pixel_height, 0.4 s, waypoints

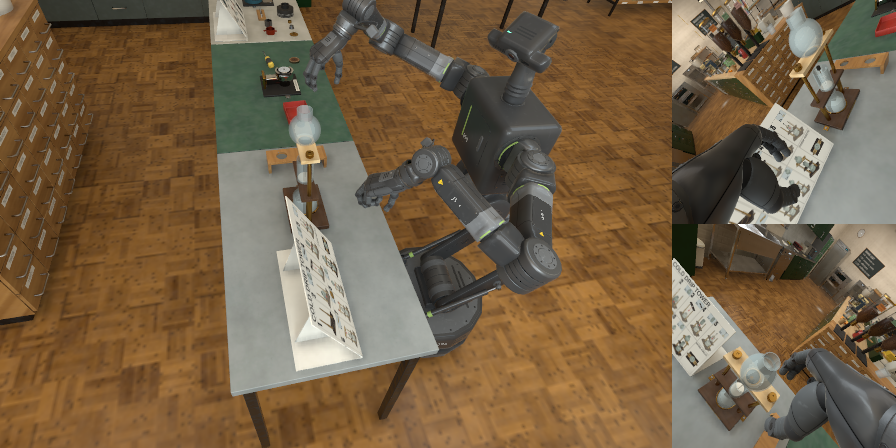R 4 612 1078, -1 100 0, -86 -1 -50, 63, tips 15 8 125, 24 85 125, 7 86 126, -10 40 66, -21 39 59. L 154 766 738, 0 100 0, 95 0 -30, 40, tips 15 -19 124, 24 -74 126, 7 -74 125, -10 -40 66, -21 -39 60. Base. Camera 1101, 4 76 65, 100 -6 0

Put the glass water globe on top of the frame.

R344084448500498499500t500499500i500500500m500500499r500500499l501500500 L375203335500500500501t501500500m500500500r500500500l500500500 B500500500
